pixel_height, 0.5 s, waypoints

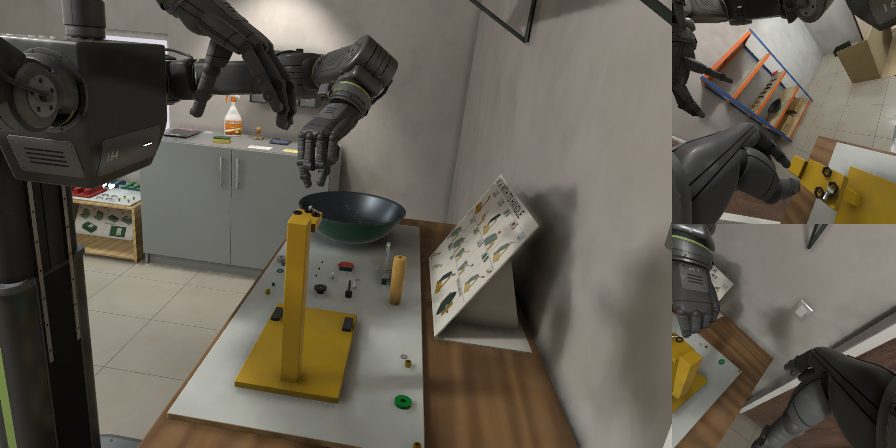R -96 73 546, 0 100 0, 99 0 -15, 81, tips 13 -10 103, 18 89 104, 3 90 105, -11 90 102, -24 88 86. L -17 188 730, -1 100 -10, 60 9 79, 7, tips 13 -25 105, 13 -53 106, 5 -37 62, -8 -34 55, -18 -33 49. Base. Camera 538, 3 33 94, 100 -8 0

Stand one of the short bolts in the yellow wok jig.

R240112464500500500500 L314196317509510514501t500500500i500500500m500500500l500500500 B500500500
